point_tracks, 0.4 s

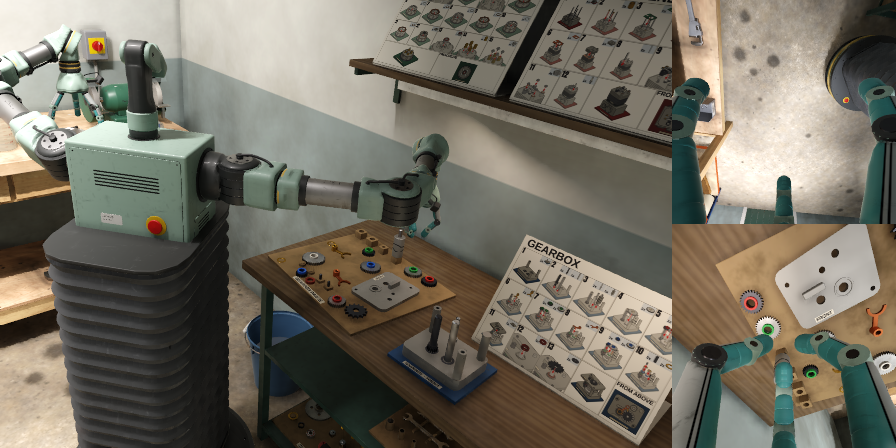R 227 19 1502, -9 89 44, -95 -21 23, 25, tips 0 -21 146, 18 10 147, -18 10 146. L -819 -330 1686, -9 89 44, 98 14 -10, 142, tips 0 82 147, 71 -41 147, -71 -41 147. Base. Camera 842, 9 -89 -44
0: (422.4, 190.5, 1.449)
1: (423.4, 231.5, 1.496)
2: (407.6, 228.1, 1.507)
3: (0.000, -0.021, 0.146)
4: (0.018, 0.010, 0.147)
5: (-0.018, 0.010, 0.146)
10: (70.8, 80.2, 1.633)
11: (99.9, 121.8, 1.678)
12: (51.9, 115.4, 1.694)
13: (0.000, 0.082, 0.147)
14: (0.071, -0.041, 0.147)
15: (-0.071, -0.041, 0.147)
base: (0.000, 0.000, 0.000)

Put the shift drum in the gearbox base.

0: (409.8, 178.3, 1.544)
1: (411.2, 217.2, 1.592)
2: (396.3, 214.0, 1.602)
10: (70.8, 80.2, 1.633)
11: (100.0, 121.8, 1.678)
12: (51.9, 115.4, 1.694)
